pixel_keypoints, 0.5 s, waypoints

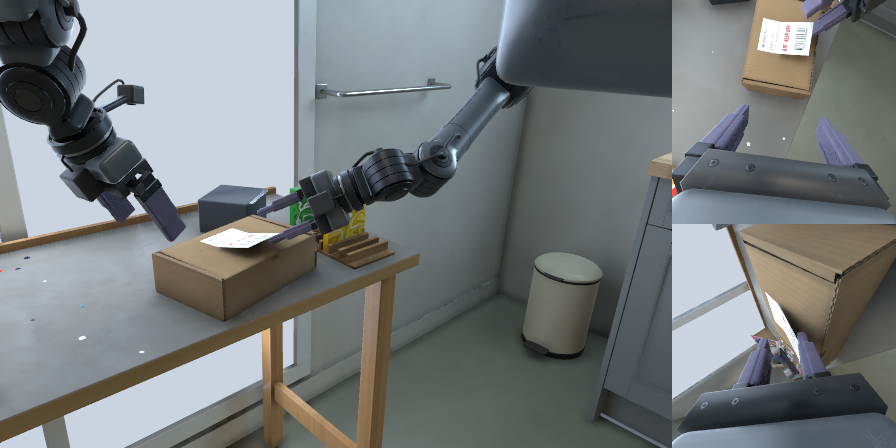R -106 1 839, -91 38 15, 39 92 6, 38. L -248 -7 662, 25 67 70, 83 23 -51, 94. Base. Camera 410, 3 -93 -36

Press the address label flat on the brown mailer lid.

R502454473430481482446529478 L259384500340505499285477500 B500500500
